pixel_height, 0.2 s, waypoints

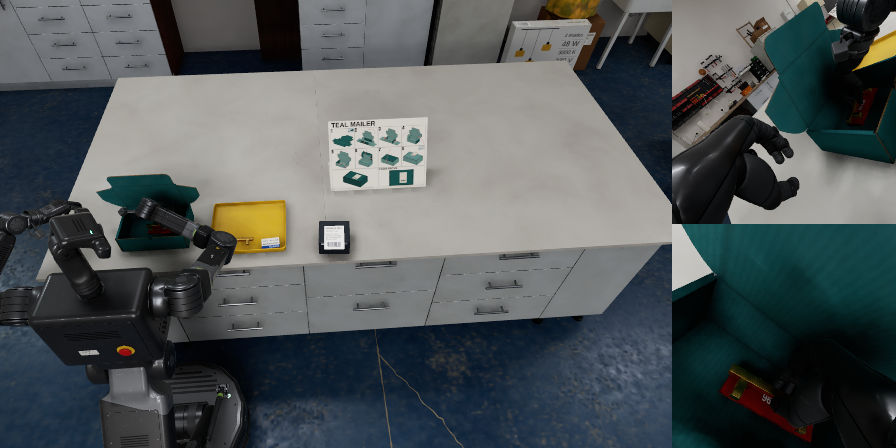R -690 1426 1223, 1 100 1, -7 -1 100, 7, tips 15 33 125, 23 55 126, 6 55 125, -10 43 56, -22 41 51. L -961 1314 1143, 25 91 34, -53 43 -73, 24, tips 15 -27 124, 24 -66 125, 6 -66 125, -10 -40 66, -21 -39 60. Base. Camera 1466, 0 76 65, 100 0 0

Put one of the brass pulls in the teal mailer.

R164223027500500500493t504523492i498487495m499491495r500500500l500500500 L077218152500500500501t500500500i501499501m500500500r500500500l500500500 B500500500
